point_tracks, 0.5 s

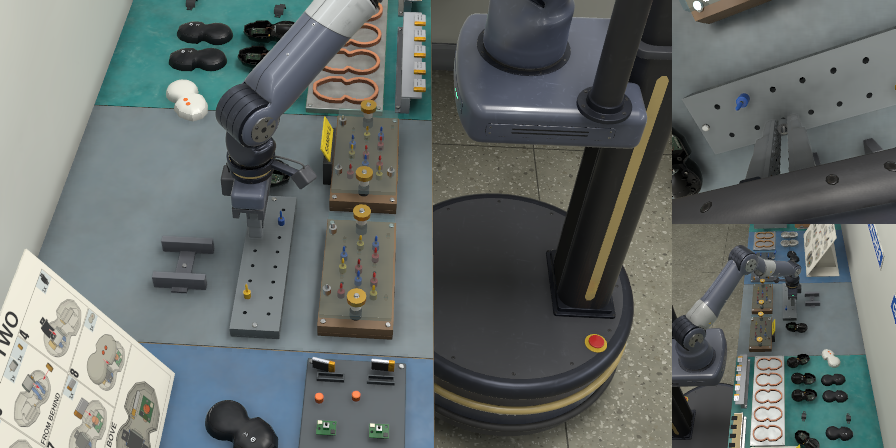R -124 3 1425, -1 68 73, -8 73 -68, 10. Base. Camera 1902, 0 -67 -74
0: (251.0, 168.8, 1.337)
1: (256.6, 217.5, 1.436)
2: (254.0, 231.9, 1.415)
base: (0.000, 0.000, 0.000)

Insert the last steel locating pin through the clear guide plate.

0: (270.6, 155.5, 1.286)
1: (274.5, 209.4, 1.381)
2: (272.9, 219.2, 1.368)
